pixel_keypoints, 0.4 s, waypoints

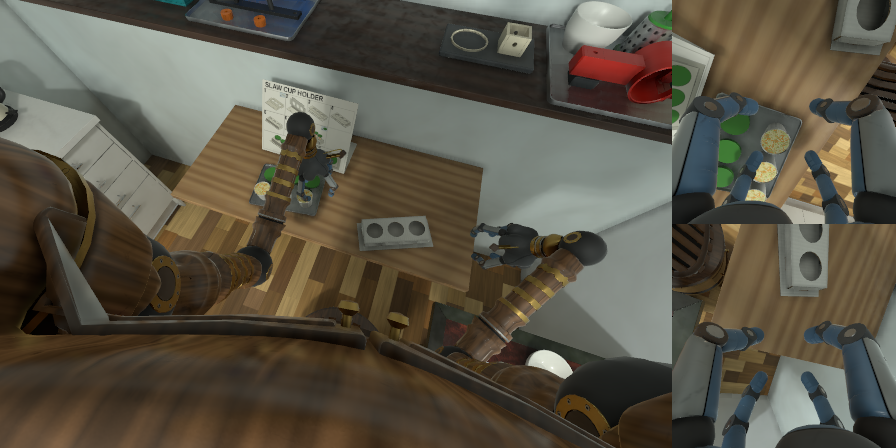R 506 72 872, -24 5 97, 68 -71 21, 84, tips 0 -52 179, 52 0 179, 0 52 178, -52 0 179. L -69 -147 988, 12 47 87, 80 48 -36, 104, tips 0 62 179, 61 0 179, 0 -62 179, -61 0 179. Camera 1821, 0 -43 -90

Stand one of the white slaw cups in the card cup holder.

R679532501637549499656513502t500499500i500500500m500499500r499499500 L463421537477460544457437530t500500500i500500500m500500500r500500500
